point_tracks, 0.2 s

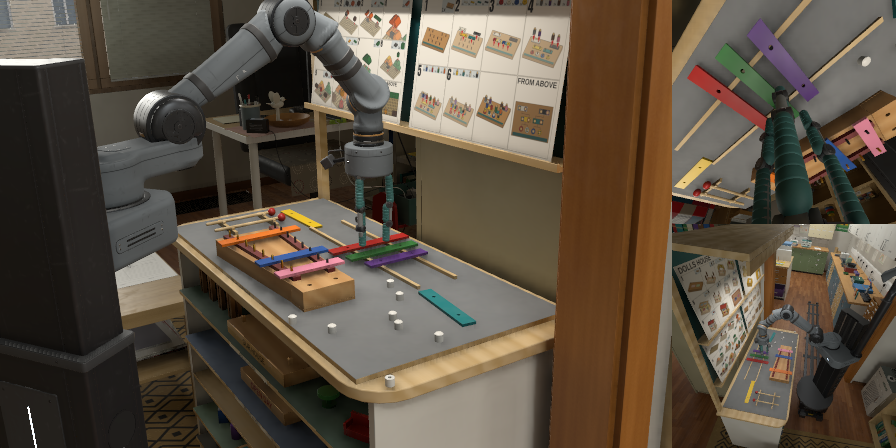R 73 24 1606, 3 95 30, 49 24 -84, 52. Base. Camera 586, -4 -95 -31
0: (368.2, 179.7, 1.571)
1: (360.5, 229.8, 1.637)
2: (378.1, 238.4, 1.576)
base: (0.000, 0.000, 0.000)

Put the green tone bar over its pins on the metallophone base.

0: (378.9, 183.6, 1.587)
1: (371.4, 232.8, 1.654)
2: (389.2, 241.6, 1.594)
